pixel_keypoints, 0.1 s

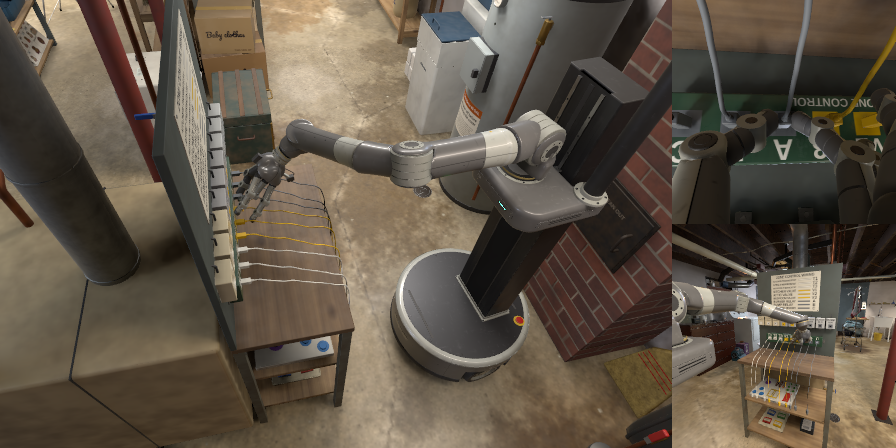R -305 -100 1368, -72 60 34, 29 71 -64, 10, tips 0 -17 175, 30 94 176, 0 16 179, -30 94 176. Base. Camera 1919, 3 -63 -77

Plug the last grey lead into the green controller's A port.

R431418500406448502407460498t500497500i500500500m500503500r500500500 B500500500
